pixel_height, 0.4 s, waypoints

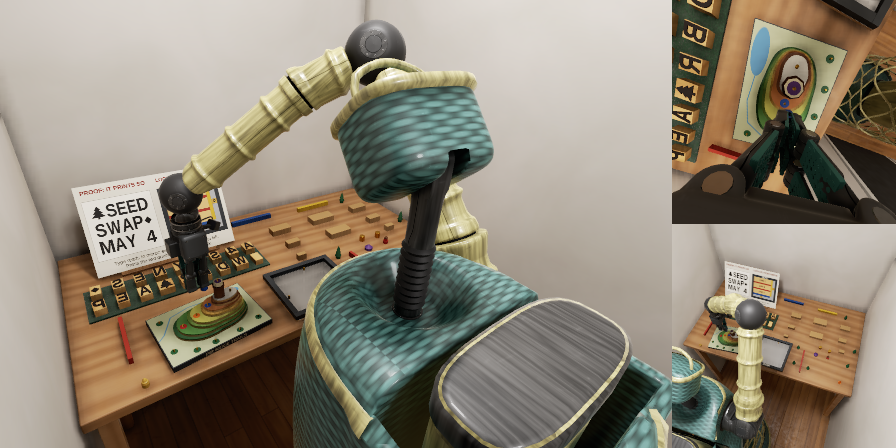R -305 589 739, 2 100 -1, 65 -2 -76, 3. Base. Camera 740, 2 49 87, 100 -5 0

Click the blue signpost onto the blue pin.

R198294110500500501497 B500500500
